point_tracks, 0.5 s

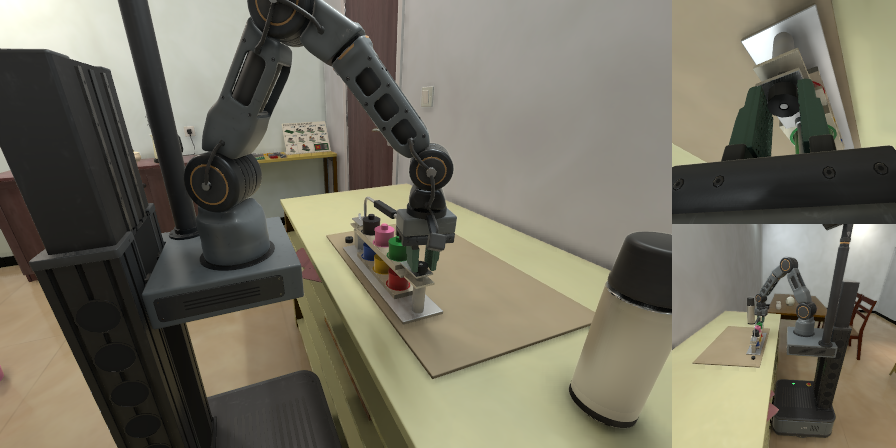R 168 73 589, 4 91 40, -100 6 -6, 25. Base. Camera 1181, -4 -93 -37
0: (425.8, 202.8, 0.541)
1: (431.6, 259.5, 0.591)
2: (409.3, 261.2, 0.588)
base: (0.000, 0.000, 0.000)

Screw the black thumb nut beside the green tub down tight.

0: (425.9, 202.3, 0.541)
1: (435.9, 259.8, 0.588)
2: (405.2, 260.2, 0.590)
